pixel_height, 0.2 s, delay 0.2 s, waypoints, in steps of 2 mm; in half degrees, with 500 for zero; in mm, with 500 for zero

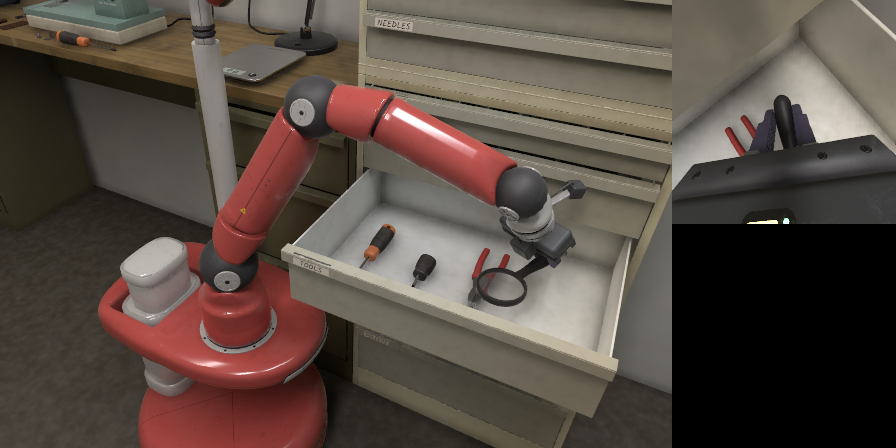R 374 605 737, 47 81 34, 58 1 -82, 24. Camera 1301, 0 59 81, 100 1 0

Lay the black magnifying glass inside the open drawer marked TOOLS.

R561280323498499500476
